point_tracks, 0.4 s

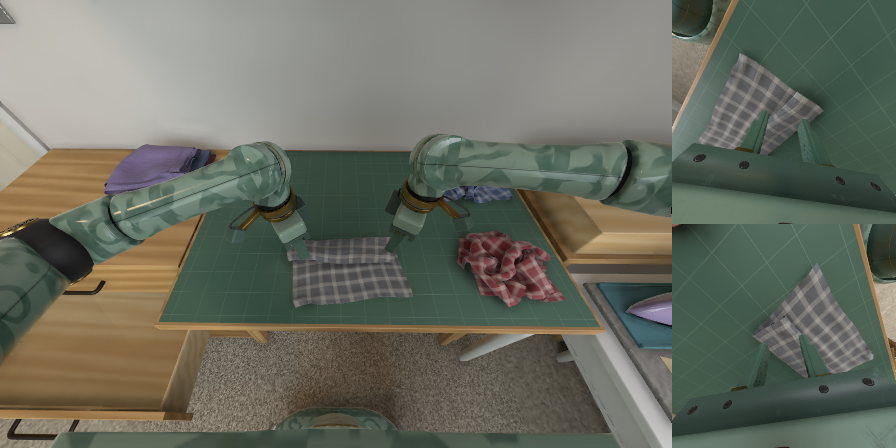R 126 32 542, -16 61 78, -41 68 -61, 42. L -81 46 533, 16 60 78, -50 -64 59, 42. Base. Head 0 52. Camera 1323, 0 -62 -78
0: (415.8, 199.8, 0.448)
1: (396.9, 227.7, 0.561)
2: (389.3, 248.1, 0.523)
10: (278.3, 207.9, 0.439)
11: (291.5, 234.8, 0.551)
12: (303.2, 254.7, 0.515)
base: (0.000, 0.000, 0.000)
head: (0.002, 0.901)

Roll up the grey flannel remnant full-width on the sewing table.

0: (434.4, 203.3, 0.437)
1: (409.4, 233.6, 0.546)
2: (397.2, 250.3, 0.508)
10: (267.1, 215.1, 0.421)
11: (284.7, 243.4, 0.531)
12: (302.8, 258.8, 0.497)
head: (0.002, 0.902)
